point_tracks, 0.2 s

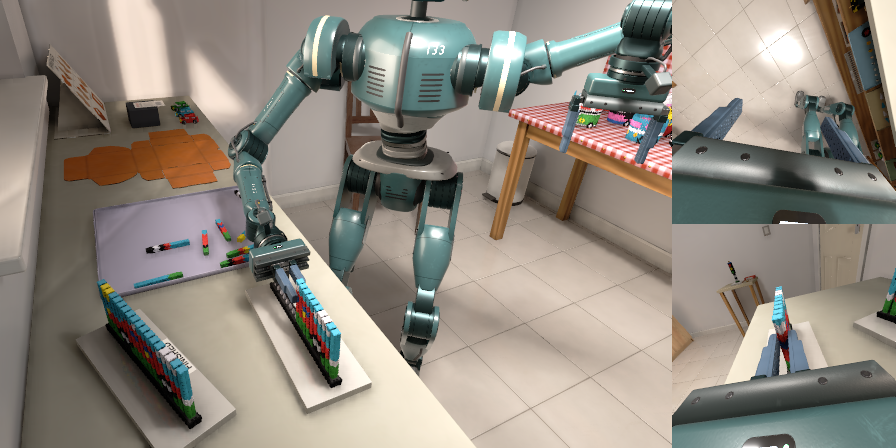R -68 127 819, 45 59 -67, -89 20 -42, 13. L 460 -128 773, -4 86 51, -95 -19 24, 110. Base. Camera 628, 4 -86 -51
0: (274.2, 250.8, 0.899)
1: (306.0, 289.9, 0.826)
2: (289.3, 294.7, 0.812)
10: (627.5, 77.9, 0.712)
11: (560.8, 143.4, 0.789)
12: (643.2, 154.8, 0.758)
base: (0.000, 0.000, 0.000)

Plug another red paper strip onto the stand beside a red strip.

0: (274.4, 252.6, 0.901)
1: (305.0, 292.3, 0.827)
2: (290.7, 296.5, 0.815)
10: (627.5, 78.1, 0.712)
11: (560.9, 143.6, 0.789)
12: (643.2, 155.1, 0.758)
